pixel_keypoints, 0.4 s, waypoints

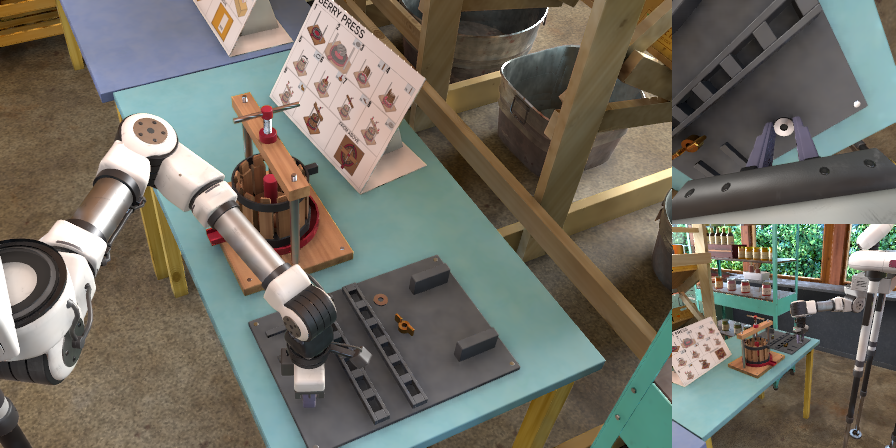R -46 286 1272, -3 69 73, 4 73 -68, 26. Base. Camera 1135, 3 -69 -73

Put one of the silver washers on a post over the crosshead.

R472660467472706469472739471 B500500500
